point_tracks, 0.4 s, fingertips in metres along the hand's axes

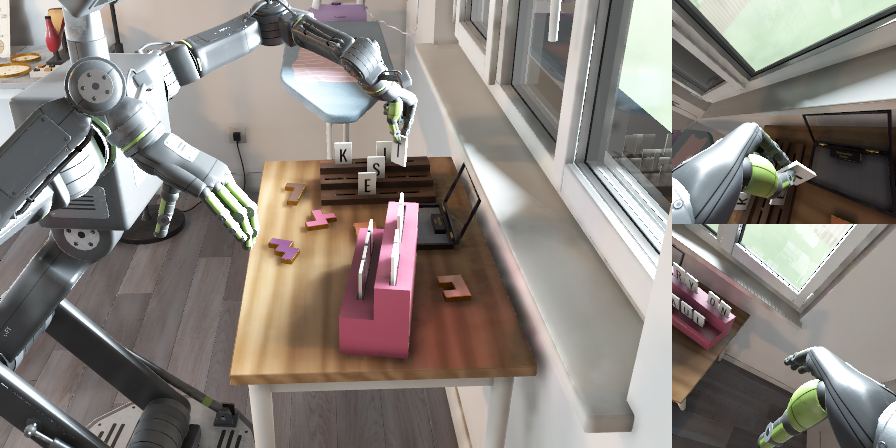R -168 9 925, 2 88 48, 99 3 -9, 96, tips 15 -12 123, 21 106 124, 4 106 125, -13 107 122, -28 104 102. L 144 -195 1590, 4 87 49, -73 36 -58, 0, tips 15 -36 124, 17 -53 126, 6 -44 71, -10 -40 63, -22 -39 57. Base. Camera 812, -2 -88 -48
0: (194.1, 143.0, 0.867)
1: (160.6, 228.2, 0.930)
2: (248.7, 231.3, 0.919)
3 thumb: (0.015, -0.012, 0.123)
4 index: (0.021, 0.106, 0.124)
5 middle: (0.004, 0.106, 0.125)
6 ring: (-0.013, 0.107, 0.122)
7 little: (-0.028, 0.104, 0.102)
10: (400.3, 82.3, 1.531)
11: (396.8, 136.0, 1.584)
12: (402.9, 133.4, 1.596)
13 thumb: (0.015, -0.036, 0.124)
14 index: (0.017, -0.053, 0.126)
15 middle: (0.006, -0.044, 0.071)
16 ring: (-0.010, -0.040, 0.063)
17 little: (-0.022, -0.039, 0.057)
base: (0.000, 0.000, 0.000)

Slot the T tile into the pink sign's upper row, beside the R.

0: (194.1, 142.8, 0.867)
1: (160.6, 228.1, 0.930)
2: (248.7, 231.2, 0.919)
10: (401.5, 92.2, 1.425)
11: (396.7, 148.5, 1.483)
12: (406.2, 147.6, 1.485)
13 thumb: (0.017, -0.040, 0.123)
14 index: (0.016, -0.049, 0.124)
15 middle: (0.006, -0.044, 0.070)
16 ring: (-0.010, -0.041, 0.062)
17 little: (-0.021, -0.039, 0.056)
